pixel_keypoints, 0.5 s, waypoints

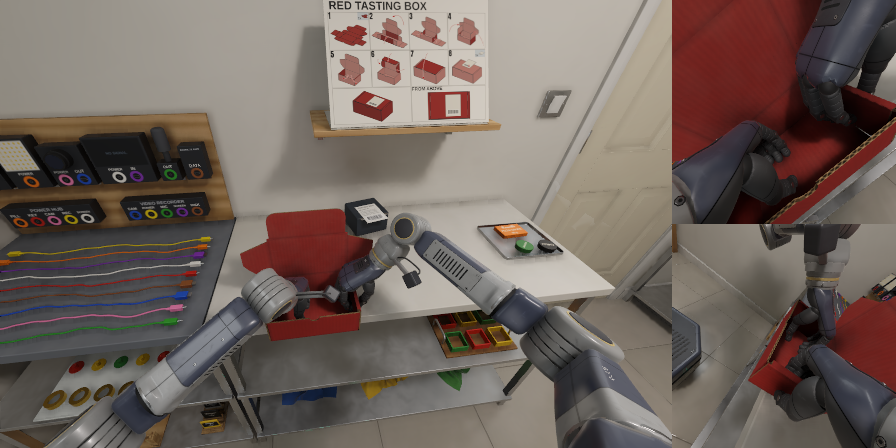R 46 197 656, 0 81 58, -99 7 -10, 4, tips 15 38 122, 21 57 124, 4 58 124, -12 60 121, -28 59 110. L -80 216 659, 8 80 59, -1 59 -80, 28, tips 15 -24 124, 21 -68 125, 4 -66 124, -13 -70 122, -28 -72 109. Base. Head -7 36. Camera 1396, 0 -81 -58

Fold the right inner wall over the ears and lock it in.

R519575519521625516514626517t503524490i499489496m500495499r500497500l501497499 L460588513467646517468625507t501496500i500501500m500498501r500500500l500500500 B500500500
